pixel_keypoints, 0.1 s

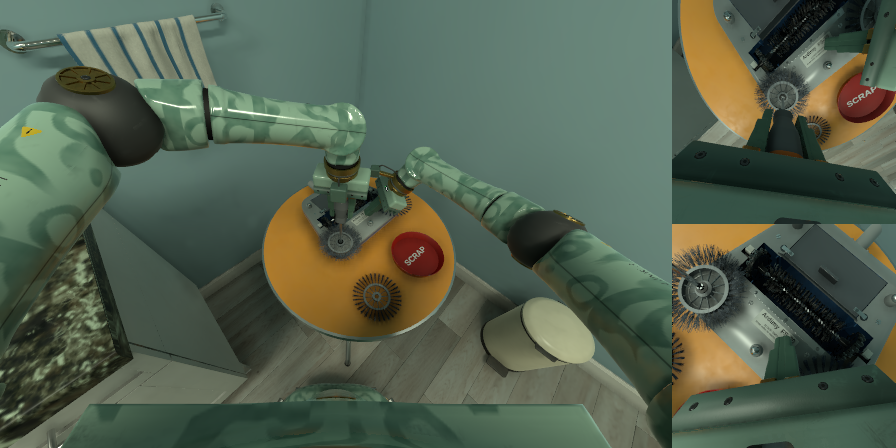R 103 -39 695, -52 50 69, -13 -85 52, 0. L 14 -30 539, 1 60 80, 98 15 -13, 32. Base. Head 0 52. Camera 1335, 0 -62 -79

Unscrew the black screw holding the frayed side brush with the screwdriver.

R558448510533486509531478509 L504424511507480518500482501
